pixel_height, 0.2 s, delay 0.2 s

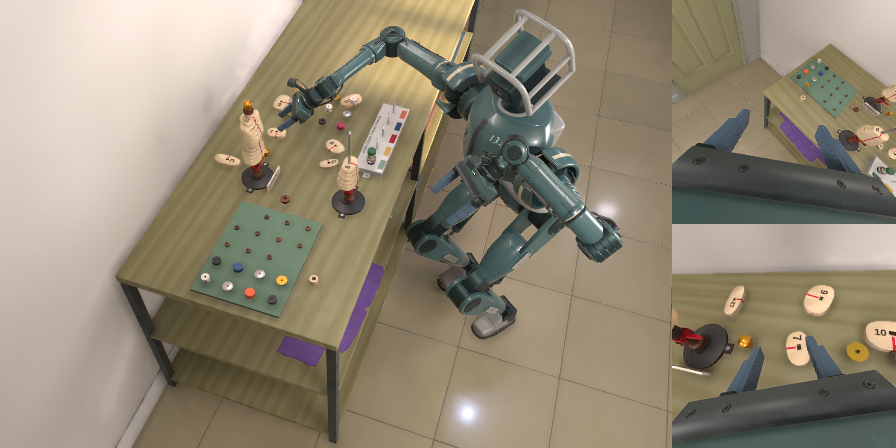R -189 1504 1656, -73 68 -1, -1 1 100, 59. L 261 1187 1012, -70 68 -20, -27 0 96, 91. Base. Camera 1585, 0 78 62, 100 0 0

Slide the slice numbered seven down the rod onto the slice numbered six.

R278122057500509500500 L444203397 B500500500
